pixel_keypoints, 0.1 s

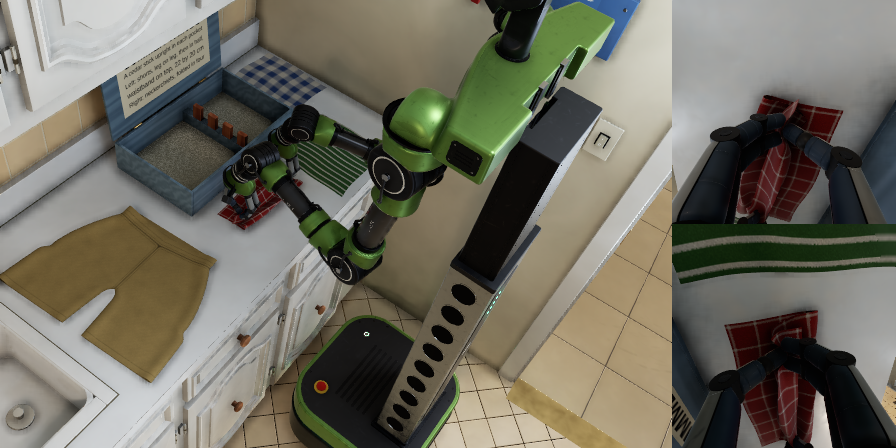R -152 -141 2050, -4 69 72, 82 43 -37, 0, tips 0 -5 142, 12 5 144, -12 5 144. L -257 -34 1943, -3 68 73, -90 -34 28, 0, tips 0 7 143, 12 -7 144, -12 -8 144. Base. Camera 1539, 15 -62 -77

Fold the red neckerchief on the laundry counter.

R450383500448429500453433500t500523485i500481490m500481490 L406438499406483499412487499t500476485i500518491m500518491
